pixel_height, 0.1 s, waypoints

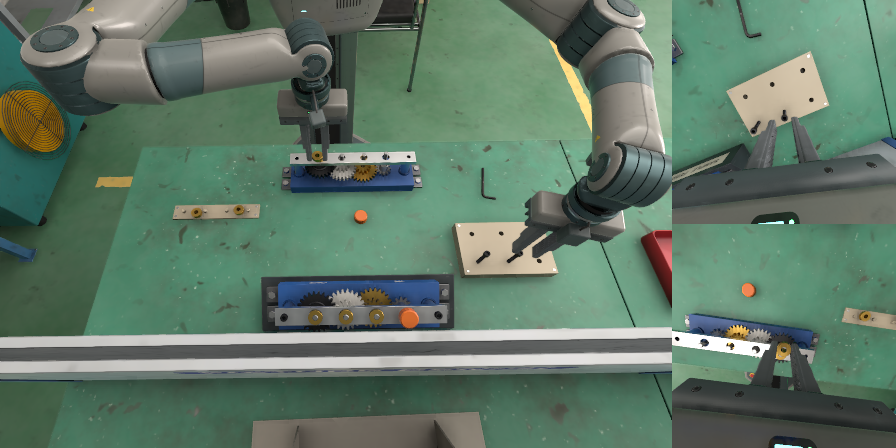R -50 598 474, -1 100 0, -100 -1 -1, 24. L 384 621 248, 0 100 0, 97 0 -25, 28. Base. Camera 736, -1 90 44, 100 1 0

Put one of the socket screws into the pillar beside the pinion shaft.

R368143148500501500477 L526247116500500500499 B500500500
